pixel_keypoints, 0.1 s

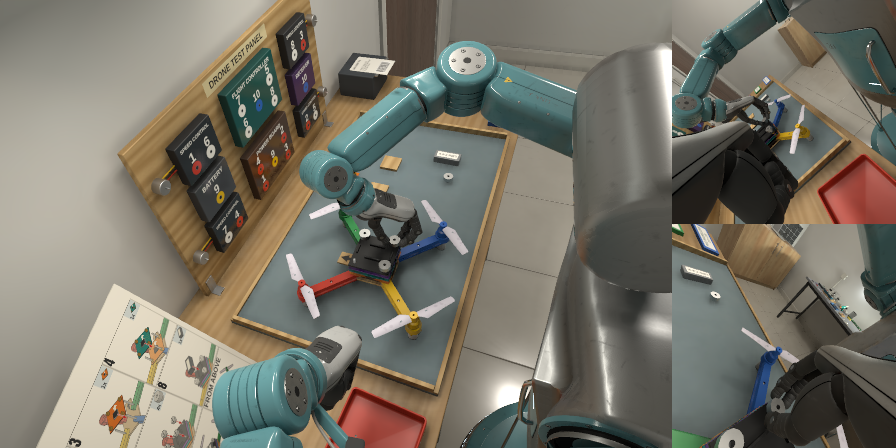R 110 28 862, 12 66 74, 99 -12 -5, 14, tips 16 33 124, 24 61 125, 6 62 125. L 11 212 607, 11 65 75, -39 72 -57, 0, tips 21 -44 80, 17 -47 124, 6 -43 74. Base. Camera 778, -11 -65 -75

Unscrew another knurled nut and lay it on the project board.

R555453499546521501567519499t500498500i499501500m500501500 L497674500504745500510725500t501500499i499499501m500500500
